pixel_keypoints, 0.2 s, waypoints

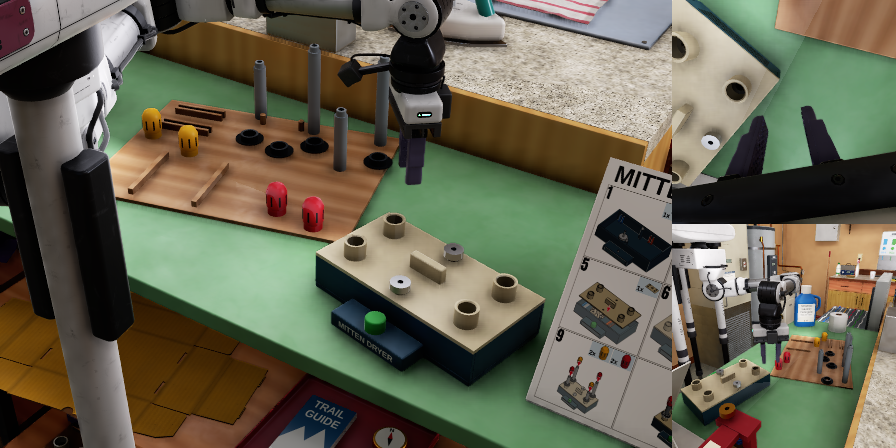R 99 -77 1254, -2 83 56, -14 -55 82, 35. Base. Camera 768, 2 -83 -56

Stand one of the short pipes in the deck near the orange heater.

R562265525565399525551370523 B500500500
